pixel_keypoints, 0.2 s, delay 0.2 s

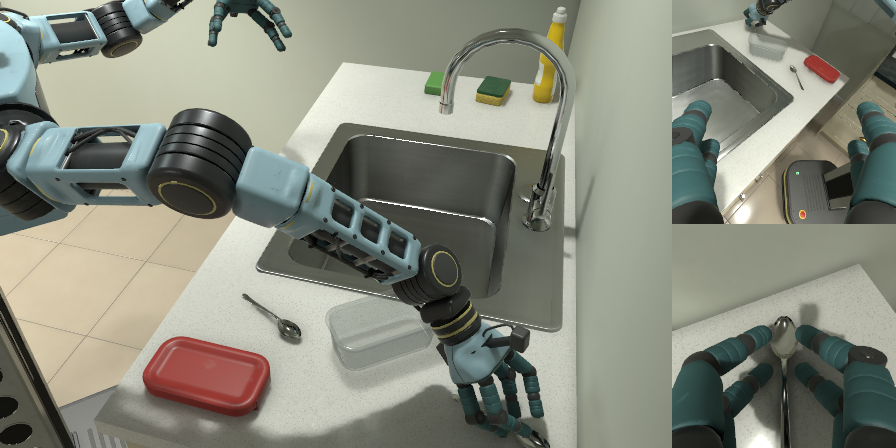R 231 248 786, 54 83 10, -63 48 -61, 18, tips 19 -17 131, 19 17 131, -19 17 131, -19 -18 131. L -159 -346 1130, 25 89 -38, -89 6 -45, 112, tips 19 66 131, 19 -66 131, -19 -66 131, -19 66 131. Camera 1626, -1 -78 -62

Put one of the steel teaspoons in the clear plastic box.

R629678507683778505672804508t500501500i500500500m500500500r500500500 L401149500378214500446223500
